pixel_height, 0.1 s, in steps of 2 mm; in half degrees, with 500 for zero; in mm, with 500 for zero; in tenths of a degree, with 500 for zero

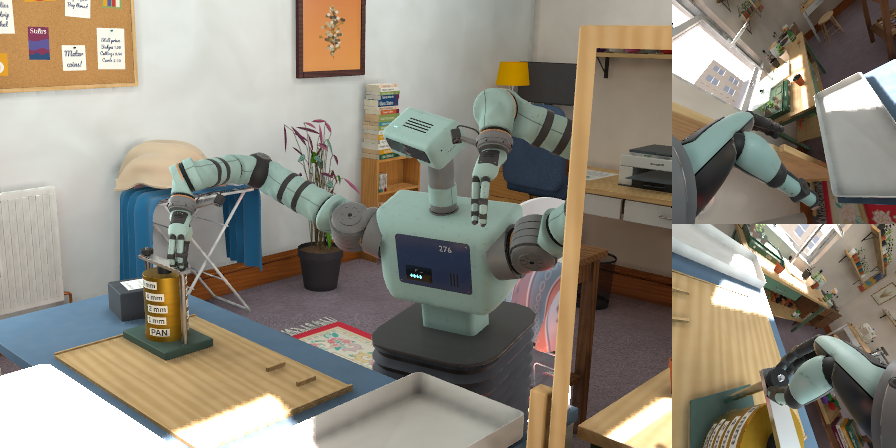R -342 516 1738, 0 100 0, -14 0 -99, 21, tips 11 23 104, 17 57 105, 3 56 104. L 261 323 1406, 1 100 0, 28 0 96, 81, tips 13 10 103, 18 -89 104, 3 -90 105. Base. Camera 1557, 0 24 97, 100 -1 0

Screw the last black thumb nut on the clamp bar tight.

R181262520500520500485t504524491i500483494m500493497 L480213617500500500500 B500500500
